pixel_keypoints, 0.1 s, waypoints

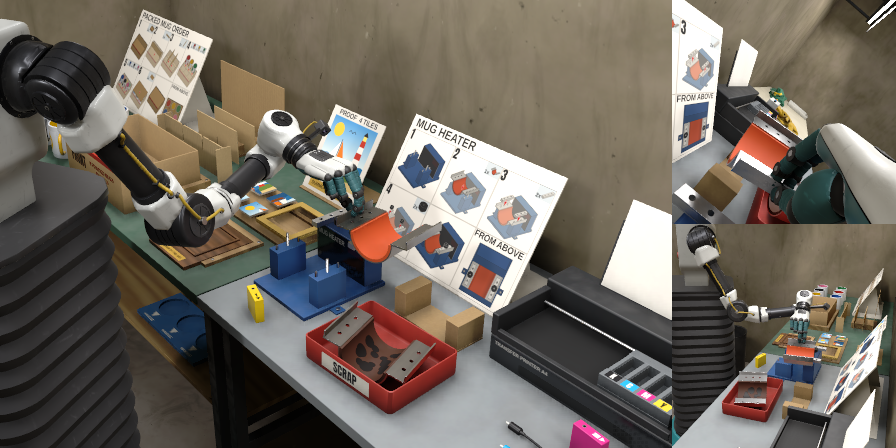R 35 -28 1648, 38 92 11, 65 -17 -74, 0, tips 15 42 123, 24 53 126, 6 54 125, -10 43 55, -22 42 51. Base. Camera 952, 0 -88 -48

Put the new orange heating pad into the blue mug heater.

R488387501507474502516470499t508547465i491471483m498473480r500500500l501500500 B521583424
